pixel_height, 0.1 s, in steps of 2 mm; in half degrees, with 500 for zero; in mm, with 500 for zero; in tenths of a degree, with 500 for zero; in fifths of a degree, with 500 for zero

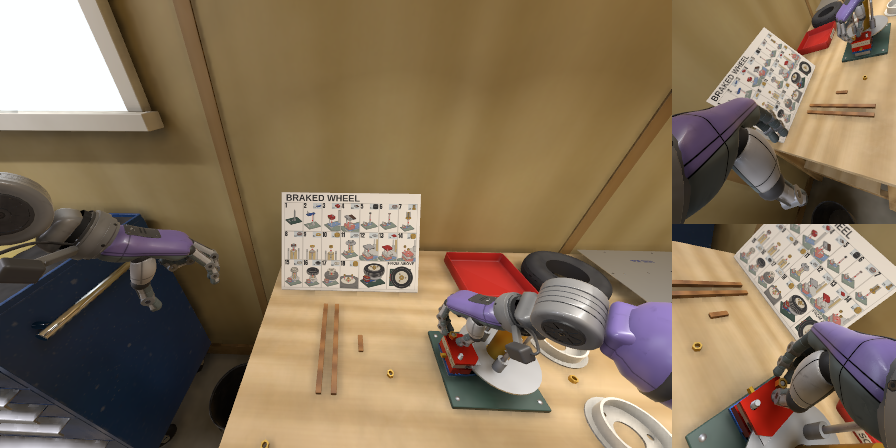R 252 458 275, 0 100 0, -46 0 89, 15, tips 14 31 124, 25 62 126, 7 60 125, -10 43 56. L -263 306 268, 0 100 0, -72 0 -69, 75, tips 15 -2 125, 24 -92 126, 7 -92 126, -10 -40 66. Base. Head 1 33. Camera 1374, 0 54 84, 100 0 0

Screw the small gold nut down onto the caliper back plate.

R453333458500460500501t500500500i500500500m500501500r500500501 L184287534500500500499i500500500m500500500r500500499 B500500500 E501499
